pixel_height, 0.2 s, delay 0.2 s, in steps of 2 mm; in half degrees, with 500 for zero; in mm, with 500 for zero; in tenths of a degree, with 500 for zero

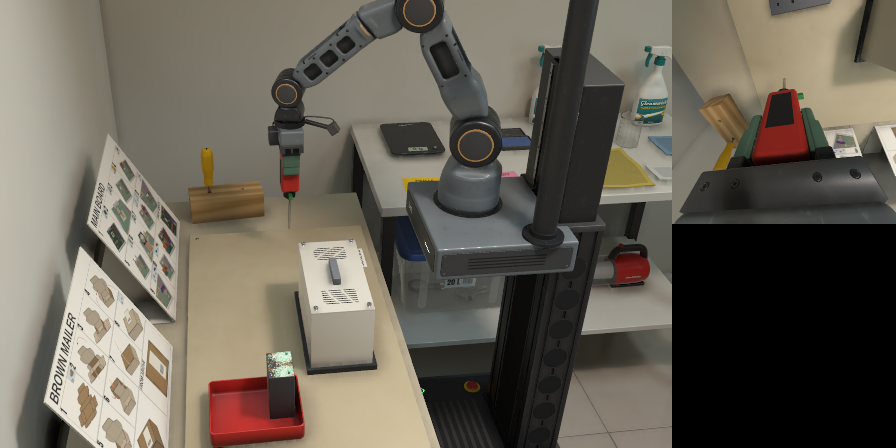R -92 871 1686, -1 100 0, 17 0 -98, 42. Base. Camera 1920, 1 52 85, 100 -2 0

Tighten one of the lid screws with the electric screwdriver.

R313188517500502499490 B500500500
